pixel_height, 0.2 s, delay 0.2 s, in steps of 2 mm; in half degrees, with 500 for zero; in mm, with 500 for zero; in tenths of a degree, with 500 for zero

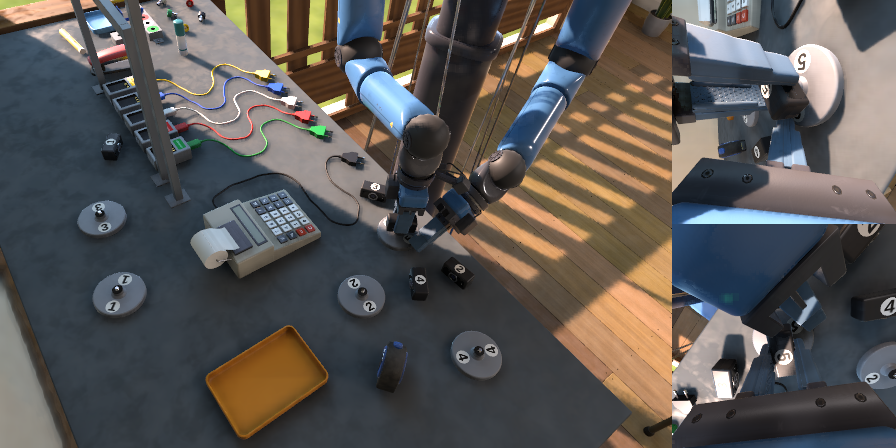R 200 761 632, 0 100 0, -1 0 -100, 28. L 236 782 592, -70 58 -42, 49 81 31, 0. Base. Camera 1678, 7 78 63, 100 -9 0

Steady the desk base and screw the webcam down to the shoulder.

R400220458500500500515 L417243448500500499501 B500500500
